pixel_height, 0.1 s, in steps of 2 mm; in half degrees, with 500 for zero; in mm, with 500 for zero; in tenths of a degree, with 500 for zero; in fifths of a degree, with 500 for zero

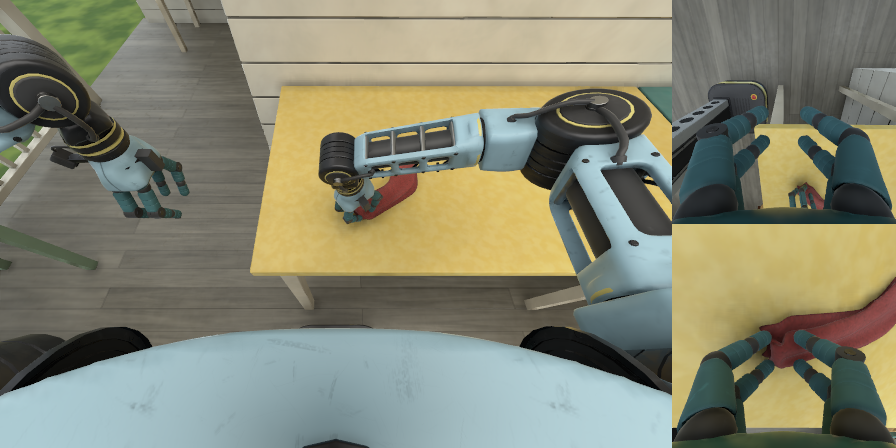R 63 516 319, 26 95 17, 80 -31 52, 22, tips 19 -21 130, 19 18 131, -19 19 131, -19 -19 130. L -307 372 244, 0 100 0, 0 0 100, 32, tips 18 25 131, 19 -24 131, -19 -24 131, -19 24 131. Base. Head 0 62. Camera 1342, 0 88 47, 100 0 0

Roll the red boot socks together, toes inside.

R361202422491500514508t500495500i500507500m500507500r500493500 L168200485500500500501t500499500i500500500m500500500r500500501 B500500500
